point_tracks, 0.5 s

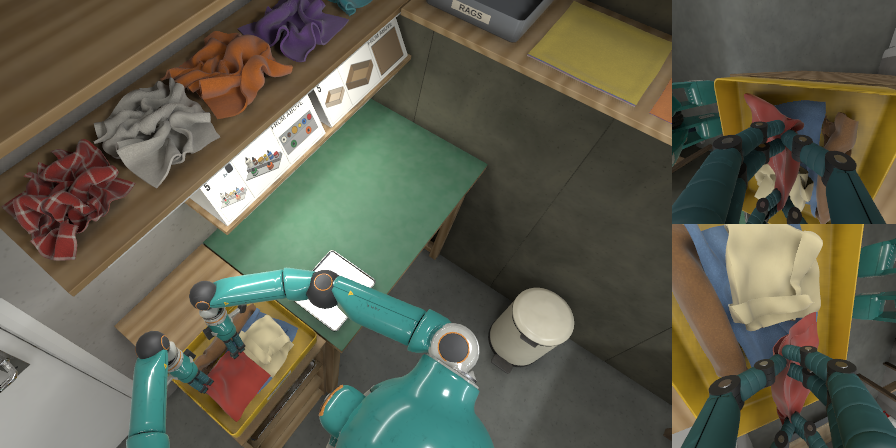R -284 348 1313, 17 73 66, 70 38 -60, 0, tips 0 -6 144, 12 6 145, -12 9 146. L -355 423 1265, 29 60 75, -74 -35 57, 0, tips 0 6 145, 12 -7 147, -12 -5 147. Base. Camera 1422, 1 -51 -86
0: (218.6, 322.3, 1.234)
1: (230.8, 346.1, 1.319)
2: (234.9, 350.0, 1.307)
3: (0.000, -0.006, 0.144)
4: (0.012, 0.006, 0.145)
5: (-0.012, 0.009, 0.146)
10: (178.2, 364.2, 1.175)
11: (200.3, 378.9, 1.270)
12: (204.6, 382.9, 1.259)
13: (0.000, 0.006, 0.145)
14: (0.012, -0.007, 0.147)
15: (-0.012, -0.005, 0.147)
base: (0.000, 0.000, 0.000)

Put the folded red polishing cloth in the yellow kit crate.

0: (218.0, 322.2, 1.244)
1: (229.5, 345.4, 1.330)
2: (233.6, 349.3, 1.319)
3: (0.000, -0.001, 0.142)
4: (0.012, 0.002, 0.143)
5: (-0.012, 0.003, 0.144)
10: (177.8, 363.9, 1.185)
11: (199.2, 378.0, 1.281)
12: (203.5, 382.1, 1.270)
13: (0.000, -0.012, 0.136)
14: (0.012, 0.007, 0.140)
15: (-0.012, 0.011, 0.140)
